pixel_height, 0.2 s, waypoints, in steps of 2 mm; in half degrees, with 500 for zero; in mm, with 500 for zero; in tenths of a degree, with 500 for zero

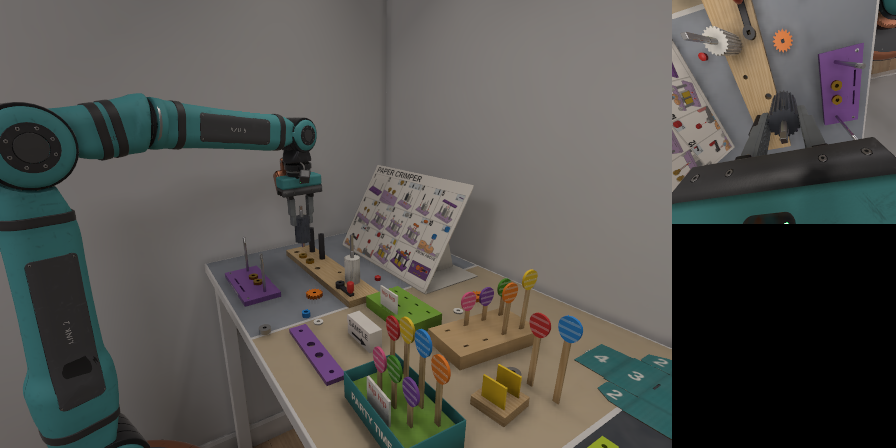R -103 302 982, 0 100 0, -87 0 -49, 37. Base. Camera 1281, -1 31 95, 100 4 0

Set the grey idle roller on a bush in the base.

R279220490500500500492
